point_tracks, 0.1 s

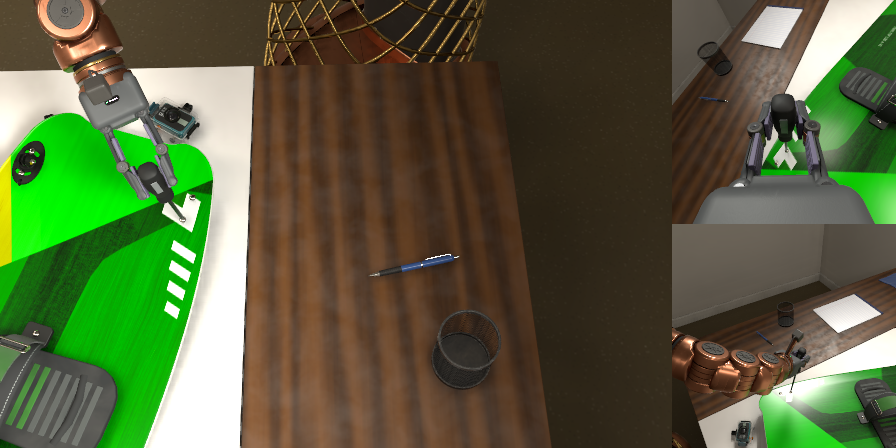R -229 -54 997, 42 90 14, -90 43 -10, 26. Camera 1082, -1 -46 -89
0: (110.0, 93.1, 0.980)
1: (170.3, 172.8, 0.999)
2: (136.6, 188.4, 0.994)

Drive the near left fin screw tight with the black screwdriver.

0: (109.5, 92.5, 0.981)
1: (160.3, 176.6, 0.998)
2: (145.0, 183.7, 0.996)
